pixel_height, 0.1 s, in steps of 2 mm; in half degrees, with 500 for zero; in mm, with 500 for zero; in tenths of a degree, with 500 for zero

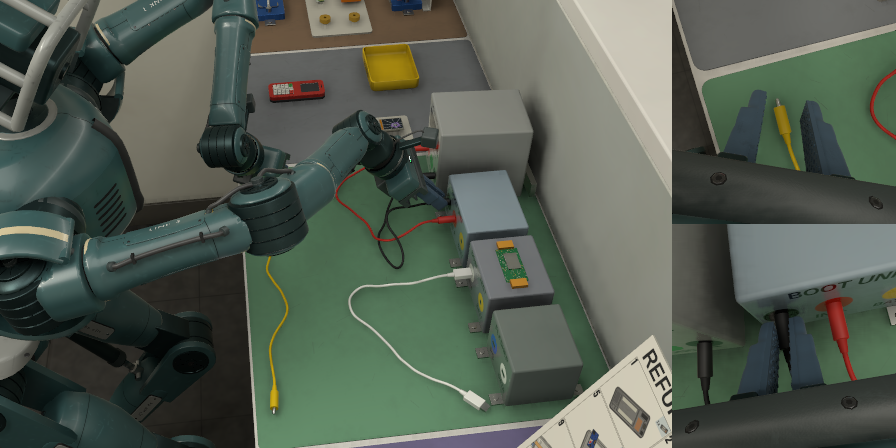R 164 997 1052, 66 74 10, 14 1 -99, 10. L -119 989 1126, 27 74 62, 92 -2 -38, 29. Base. Camera 1849, -1 71 71, 100 1 0

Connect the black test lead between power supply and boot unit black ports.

R444198428500501497490 L272166430500500500500 B500500500
